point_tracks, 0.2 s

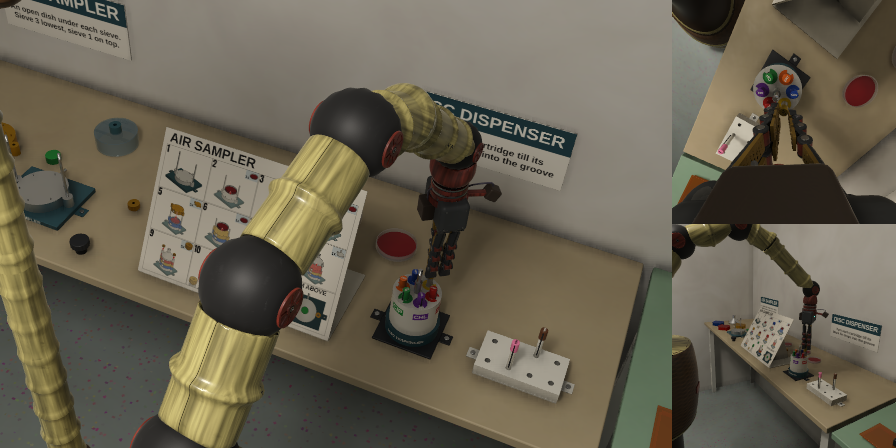R 184 72 1626, -4 73 68, -22 -68 70, 13. Base. Camera 2105, 5 -72 -69
0: (443.4, 214.4, 1.544)
1: (437.8, 268.7, 1.614)
2: (432.5, 256.1, 1.638)
base: (0.000, 0.000, 0.000)

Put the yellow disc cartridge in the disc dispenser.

0: (442.3, 222.7, 1.559)
1: (435.7, 274.4, 1.633)
2: (432.0, 265.4, 1.649)
